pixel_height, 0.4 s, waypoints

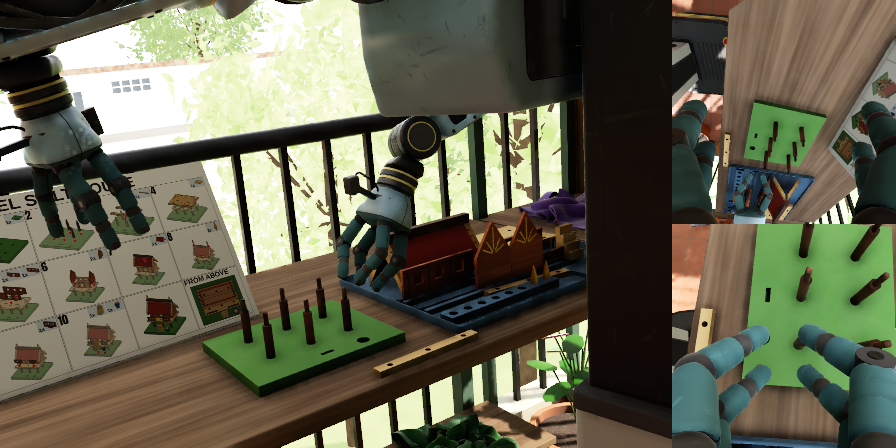R 6 297 922, -46 83 -33, -60 -2 80, 21, tips 18 -19 131, 19 19 131, -19 19 131, -19 -19 131. L -289 140 718, 14 98 16, -73 0 68, 112, tips 19 66 131, 19 -66 131, -19 -66 131, -19 66 131. Base. Camera 398, -2 23 97, 99 11 0

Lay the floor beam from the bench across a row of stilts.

R418323046530507444501t501499500i500500500m500500500r500501500 L094224258500500500499i500500500m500500500r500501500 B500500500
